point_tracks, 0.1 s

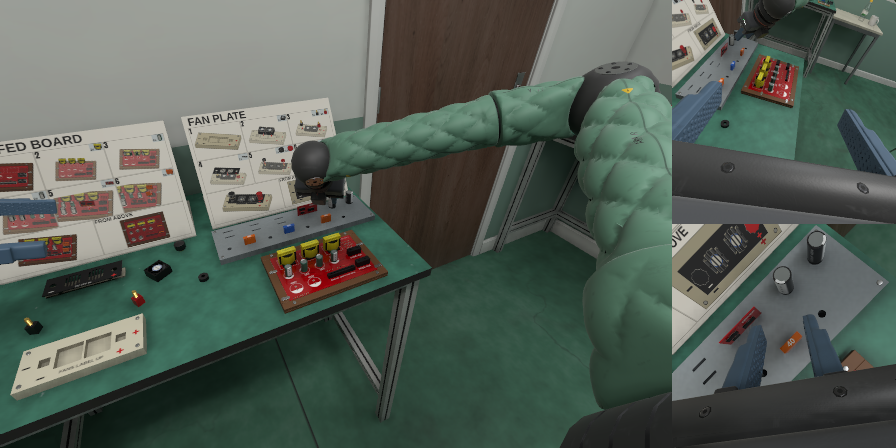R -28 -67 857, 9 26 96, 99 9 -12, 36. L -400 3 442, 84 -7 55, 51 48 -72, 110. Base. Camera 545, 0 -80 -59
0: (318.2, 179.5, 0.742)
1: (314.0, 196.5, 0.860)
2: (335.1, 198.3, 0.854)
10: (-99.4, 232.7, 0.376)
11: (31.4, 251.3, 0.395)
12: (45.4, 204.4, 0.488)
base: (0.000, 0.000, 0.000)

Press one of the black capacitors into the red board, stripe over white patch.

0: (327.6, 170.7, 0.783)
1: (319.3, 188.2, 0.900)
2: (339.6, 188.6, 0.899)
10: (-99.1, 232.1, 0.376)
11: (31.6, 250.8, 0.395)
12: (45.5, 203.9, 0.489)
base: (0.000, 0.000, -0.001)
